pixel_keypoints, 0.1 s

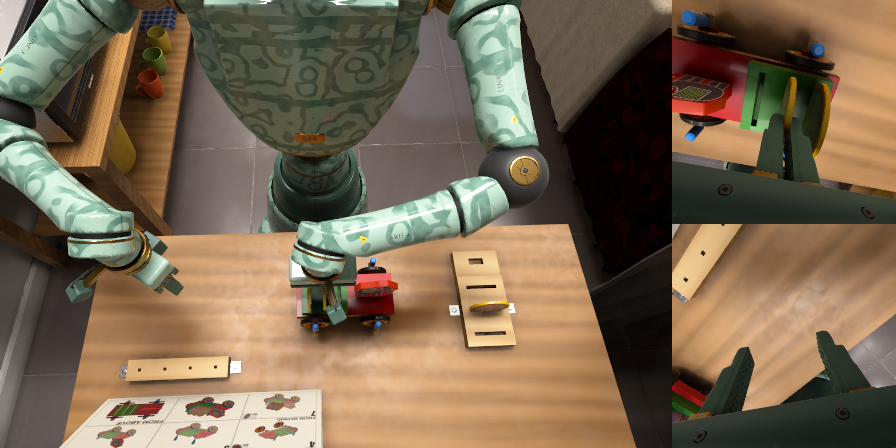R -316 99 738, 0 41 91, -85 -48 21, 60. L -23 118 778, -1 41 91, -100 3 -2, 4. Base. Camera 885, 1 -42 -91

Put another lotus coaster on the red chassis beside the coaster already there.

R296546500343596500309563500 L486561501483591501492590500 B500500500
